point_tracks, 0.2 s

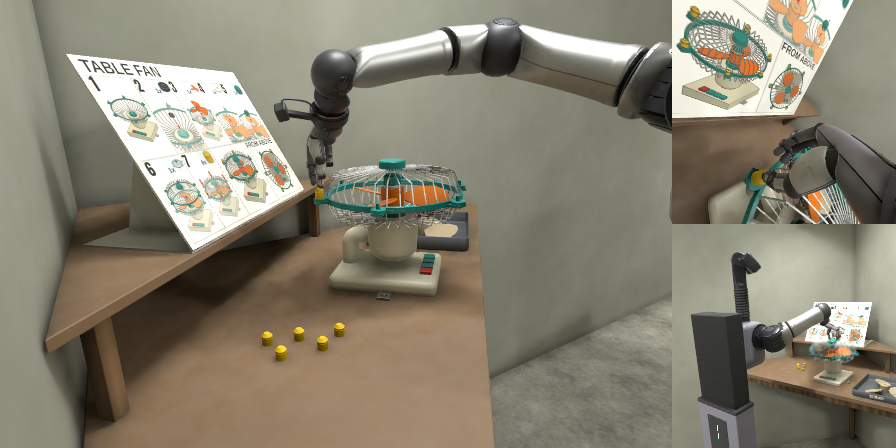R -32 -80 772, 3 97 25, -22 -24 94, 21, tips 13 24 104, 20 57 105, 5 57 105, -8 33 56. Base. Camera 1096, -4 -96 -27
0: (314.8, 111.9, 0.742)
1: (319.9, 181.1, 0.753)
2: (315.8, 177.9, 0.792)
3: (0.013, 0.024, 0.104)
4: (0.020, 0.057, 0.105)
5: (0.005, 0.057, 0.105)
6: (-0.008, 0.033, 0.056)
base: (0.000, 0.000, 0.000)

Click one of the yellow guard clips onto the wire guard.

0: (311.7, 99.8, 0.723)
1: (319.4, 171.1, 0.733)
2: (312.6, 167.7, 0.778)
3: (0.012, 0.017, 0.105)
4: (0.020, 0.058, 0.105)
5: (0.005, 0.059, 0.105)
